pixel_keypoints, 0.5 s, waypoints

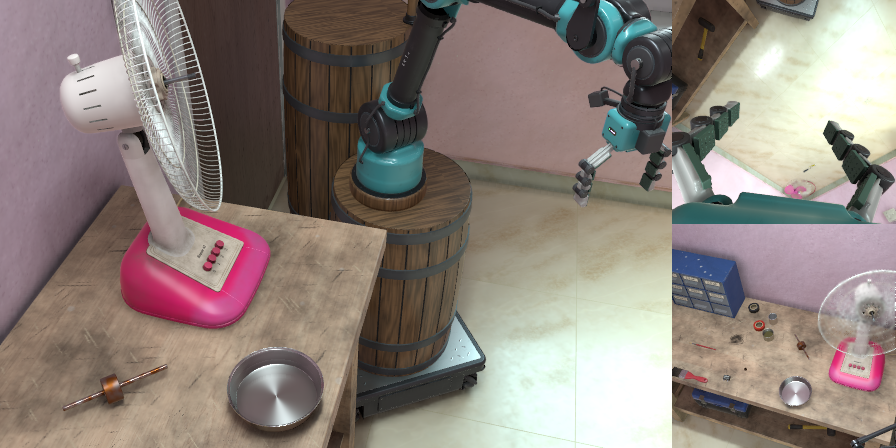R 459 -48 1231, -1 75 66, 94 -21 25, 116. Camera 1937, 1 -75 -66

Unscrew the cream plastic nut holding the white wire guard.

R780355501720450503794441497
